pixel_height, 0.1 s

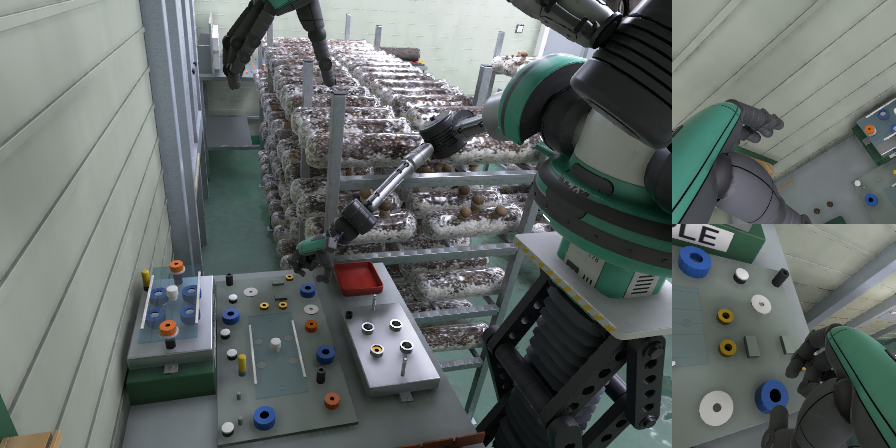R -21 654 894, 0 100 -1, -90 1 44, 17, tips 17 25 107, 17 69 108, 6 44 74, -10 41 66, -21 39 60. L -58 115 577, 0 100 0, 98 0 22, 96, tips 15 12 123, 21 -106 124, 4 -106 125, -13 -107 122, -28 -104 102. Base. Camera 720, 3 48 87, 100 -6 0

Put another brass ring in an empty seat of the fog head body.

R297270059500514501500t500500500i500500500m500500500r500500499l501500499 L282075605 B500500500
